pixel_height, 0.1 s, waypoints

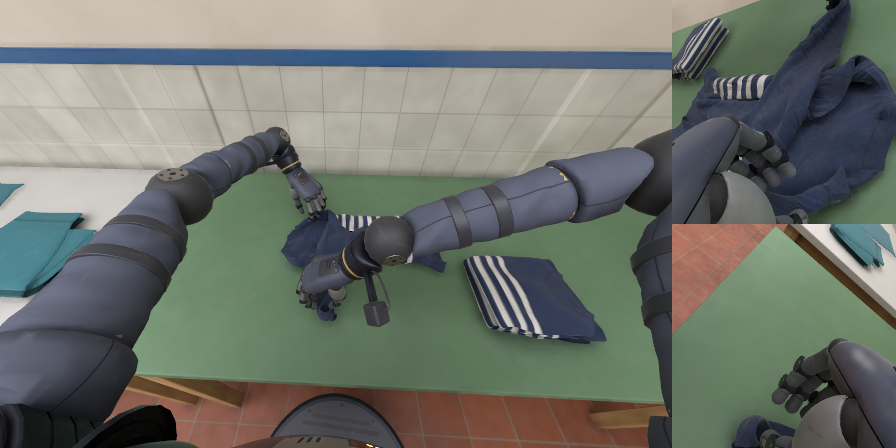R -28 449 208, 0 100 0, -100 0 8, 23, tips 15 28 124, 21 66 125, 4 66 125, -12 66 122, -27 68 110. L -91 473 505, 0 100 -1, -75 1 66, 29, tips 15 -25 124, 21 -69 126, 4 -69 125, -13 -70 122, -27 -71 109. Head 7 46. Camera 521, 0 72 70, 100 0 0

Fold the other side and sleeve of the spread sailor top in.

R321302067500501500501t500500500i500500500m500501500r500499500l500500500 L305213048500499500499t500500500i500500500m500500500r500500500l500500500 E500497
